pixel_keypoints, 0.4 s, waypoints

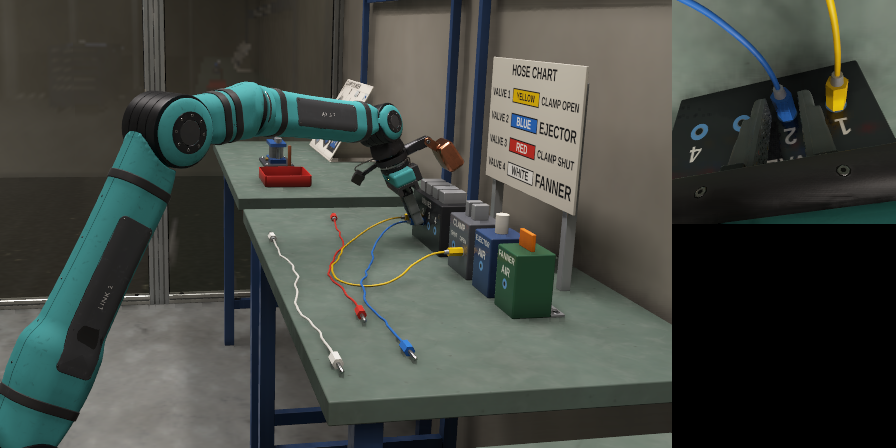R 175 -14 1861, 38 88 29, -19 -23 95, 26. Camera 463, 3 -97 -23

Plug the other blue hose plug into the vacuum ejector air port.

R554405496578482494571475497
